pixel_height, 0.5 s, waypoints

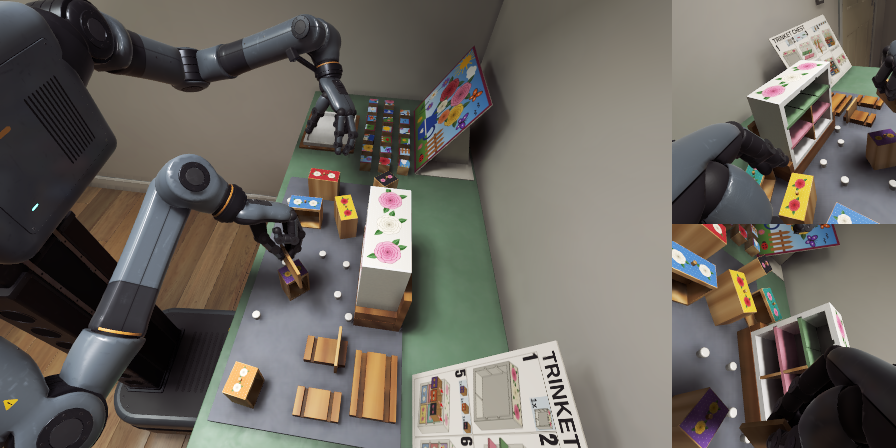R -91 522 361, 25 90 -36, 85 -2 53, 0, tips 16 38 123, 24 54 125, 6 54 124, -13 42 57. L -16 479 663, -29 91 -30, -72 0 69, 96, tips 17 11 122, 28 -100 125, 6 -106 125, -13 -40 67. Base. Camera 719, 1 77 64, 100 -2 0

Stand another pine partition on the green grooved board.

R318205216500454499500t504526488i499484493m500488494r500499500 L325138239t500500500i501496498m500500500r500500500 B500500500
